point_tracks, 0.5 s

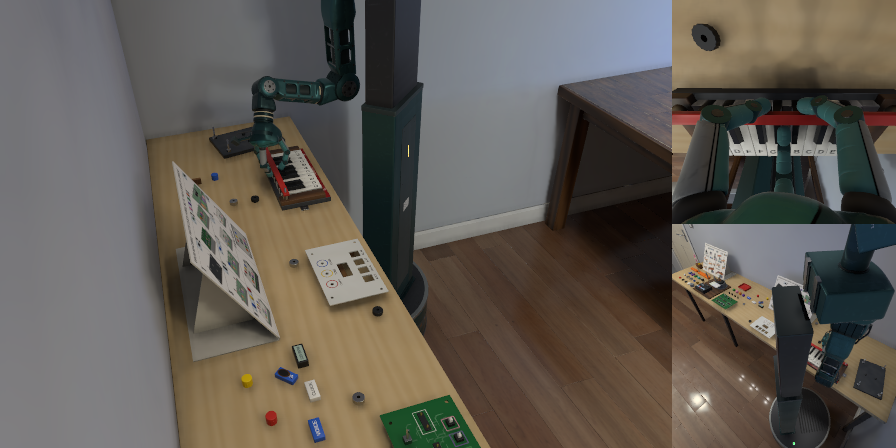R -199 -175 1816, 12 80 59, 21 -60 77, 37, tips 0 -27 152, 23 13 152, -23 13 152. Base. Camera 954, -3 -82 -58
0: (263.8, 132.6, 1.745)
1: (268.4, 171.7, 1.794)
2: (273.8, 162.0, 1.838)
3: (0.000, -0.027, 0.152)
4: (0.023, 0.013, 0.152)
5: (-0.023, 0.013, 0.152)
base: (0.000, 0.000, 0.000)

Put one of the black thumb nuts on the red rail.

0: (263.5, 128.9, 1.734)
1: (268.2, 168.5, 1.782)
2: (273.5, 158.6, 1.828)
3: (0.000, -0.028, 0.153)
4: (0.025, 0.014, 0.153)
5: (-0.024, 0.015, 0.152)
